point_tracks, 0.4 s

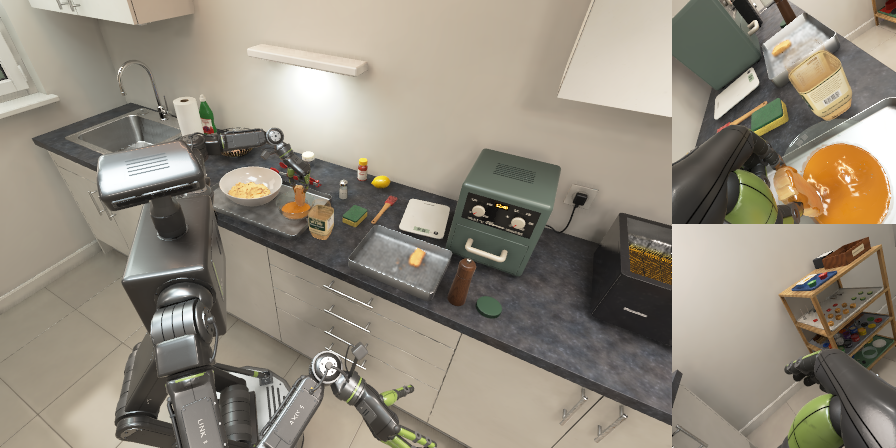R 176 407 769, 88 23 41, 19 62 -76, 96, tips 15 -12 123, 21 106 124, 4 106 126, -13 107 121, -27 101 104. L -144 -141 1449, 0 80 60, -92 -24 31, 16, tips 15 -25 124, 15 -68 125, 6 -44 67, -10 -42 60, -22 -40 54. Base. Camera 911, 1 -77 -63
0: (370.3, 414.7, 0.720)
1: (408.5, 388.7, 0.813)
2: (428.7, 444.9, 0.725)
3: (0.015, -0.012, 0.123)
4: (0.021, 0.106, 0.124)
5: (0.004, 0.106, 0.126)
6: (-0.013, 0.107, 0.121)
7: (-0.027, 0.101, 0.104)
10: (297.1, 160.6, 1.377)
11: (294.9, 186.8, 1.455)
12: (302.9, 188.7, 1.444)
13: (0.015, -0.025, 0.124)
14: (0.015, -0.068, 0.125)
15: (0.006, -0.044, 0.067)
16: (-0.010, -0.042, 0.060)
17: (-0.022, -0.040, 0.054)
base: (0.000, 0.000, 0.000)

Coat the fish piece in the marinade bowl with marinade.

0: (370.4, 414.6, 0.720)
1: (408.6, 388.6, 0.813)
2: (428.8, 444.8, 0.725)
3: (0.015, -0.013, 0.123)
5: (0.004, 0.106, 0.125)
6: (-0.013, 0.106, 0.122)
7: (-0.028, 0.104, 0.102)
10: (299.5, 165.0, 1.403)
11: (298.6, 191.0, 1.477)
12: (303.2, 192.1, 1.471)
13: (0.016, -0.031, 0.123)
14: (0.016, -0.062, 0.124)
17: (-0.021, -0.040, 0.054)
